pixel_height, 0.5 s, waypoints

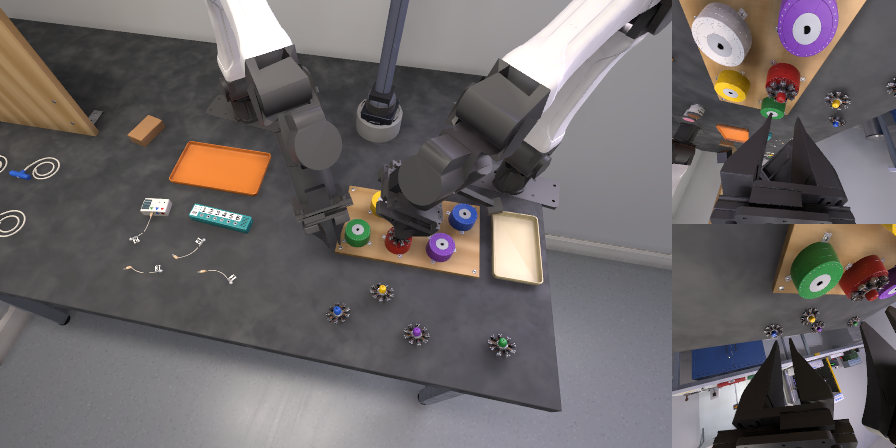R -10 531 276, 29 74 -60, 95 -14 28, 14. L 108 528 298, -50 86 5, -10 0 -99, 30. Camera 610, -1 87 50, 100 1 0

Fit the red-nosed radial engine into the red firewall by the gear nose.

L418211136500500500503
